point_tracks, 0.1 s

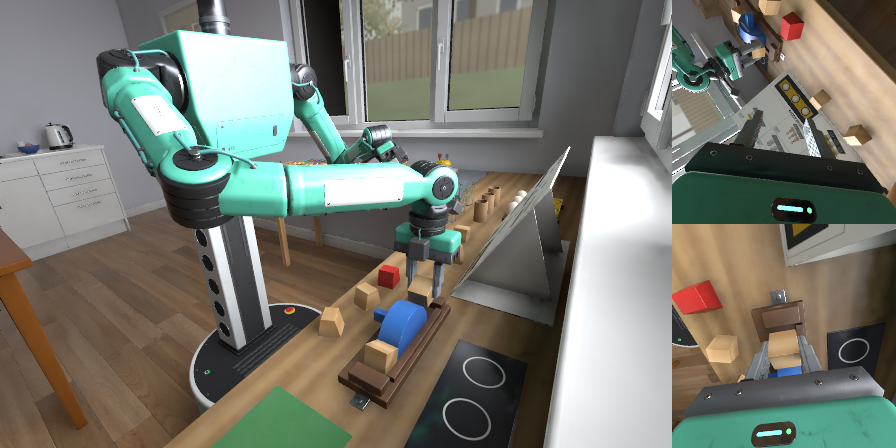R 173 124 624, 5 94 35, 79 18 -59, 39. L 194 -111 872, 32 76 -56, 43 41 80, 61. Base. Camera 430, -8 -93 -37
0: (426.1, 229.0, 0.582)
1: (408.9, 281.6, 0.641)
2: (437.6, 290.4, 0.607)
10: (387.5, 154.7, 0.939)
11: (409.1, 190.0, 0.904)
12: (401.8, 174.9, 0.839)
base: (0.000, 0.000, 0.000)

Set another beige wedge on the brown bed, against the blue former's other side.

0: (425.0, 236.6, 0.590)
1: (410.5, 288.8, 0.645)
2: (434.3, 296.2, 0.616)
10: (387.5, 154.7, 0.939)
11: (409.2, 190.0, 0.904)
12: (401.8, 174.9, 0.839)
